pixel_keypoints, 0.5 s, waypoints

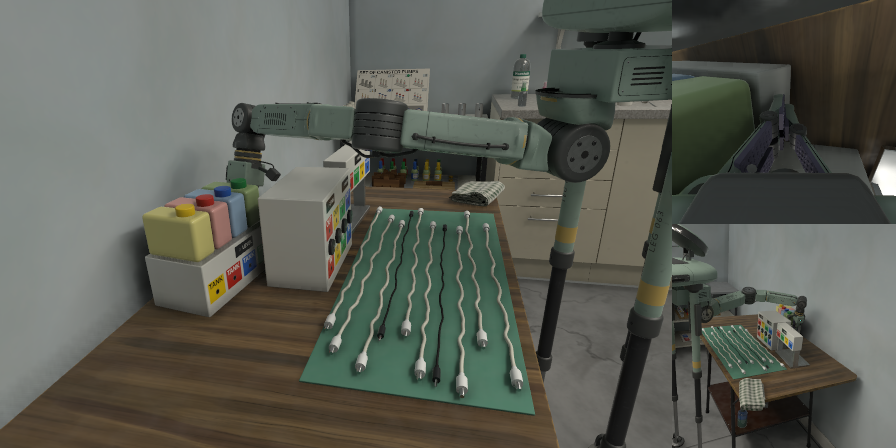R -224 1 1078, -11 99 11, 36 -6 93, 0. Base. Camera 1229, -4 -93 -37

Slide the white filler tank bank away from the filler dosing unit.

R389438440380518433388518441 B500500500
